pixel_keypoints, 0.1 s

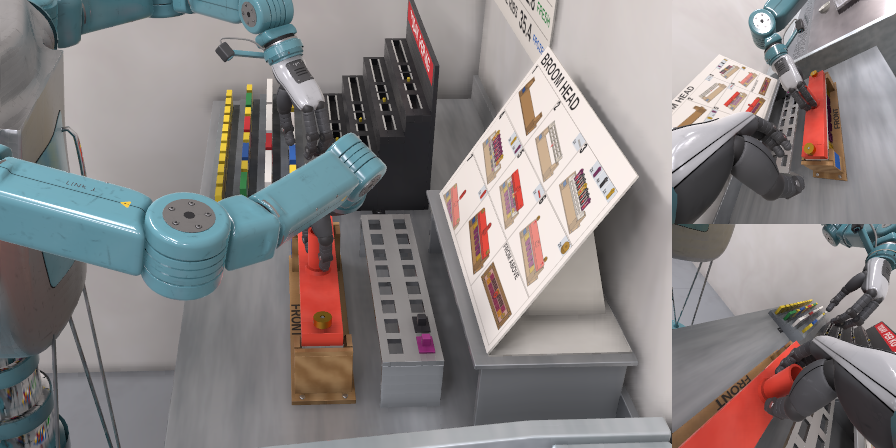R -24 43 1398, -1 86 51, -27 -50 82, 34, tips 15 22 125, 24 71 126, 6 71 126. L -56 -130 1527, -1 85 52, -66 -40 64, 40, tips 15 -19 124, 24 -74 125, 6 -74 125. Base. Camera 899, 2 -85 -52

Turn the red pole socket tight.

R482435501490551505474531496t500506500i500493500m500494500 L464277500t500500500i500501500m500500500 B500500500
